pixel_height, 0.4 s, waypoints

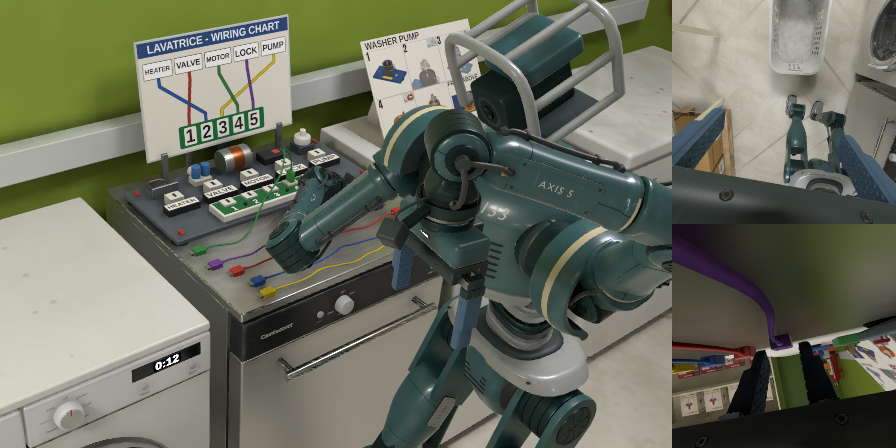R 166 1055 1817, 67 50 55, -63 -1 78, 30. L 155 604 806, 0 100 0, -49 0 87, 110. Base. Camera 1081, 4 53 85, 100 -8 0

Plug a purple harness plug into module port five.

R373202016 L429306476 B500500500
